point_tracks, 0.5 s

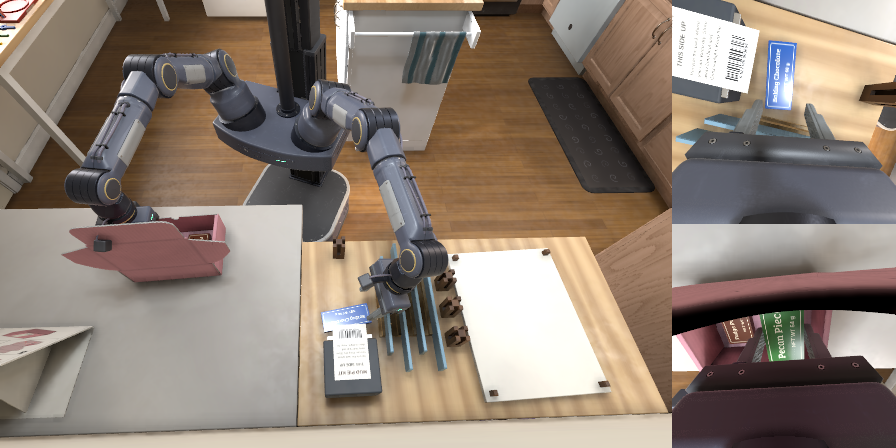R -472 43 834, -2 51 86, -100 8 -6, 54. L 78 185 787, -38 54 75, -20 -84 50, 61. Base. Camera 839, 2 -51 -86
0: (121.7, 214.7, 0.731)
1: (162.4, 239.1, 0.837)
2: (132.1, 241.4, 0.832)
10: (393.9, 280.5, 0.697)
11: (363.7, 285.2, 0.807)
12: (372.2, 317.8, 0.767)
base: (0.000, 0.000, 0.000)

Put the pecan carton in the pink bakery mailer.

0: (136.4, 231.1, 0.786)
1: (172.3, 251.8, 0.891)
2: (144.5, 254.1, 0.886)
10: (382.1, 293.8, 0.735)
11: (354.8, 296.6, 0.845)
12: (362.5, 328.3, 0.805)
